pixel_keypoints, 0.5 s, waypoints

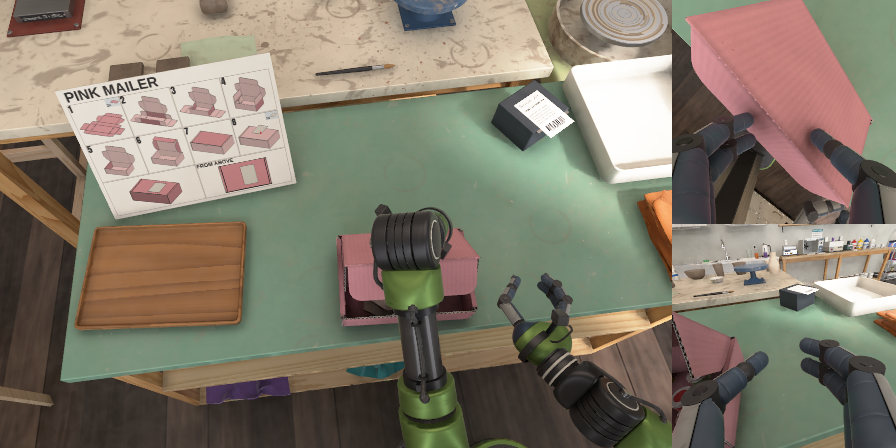R 349 109 860, 11 -73 67, 99 6 -9, 32, tips 0 -25 145, 12 24 146, -12 24 147. L 133 70 831, -1 43 90, 64 -69 34, 56, tips 0 35 145, 12 -38 146, -12 -36 146. Base. Camera 1828, -3 -44 -90

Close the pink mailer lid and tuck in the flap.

R706589571696510561728505528t500499500i500501500m500501500 L589618529587574523560617555t500498500i500505500m500502500 B500500500
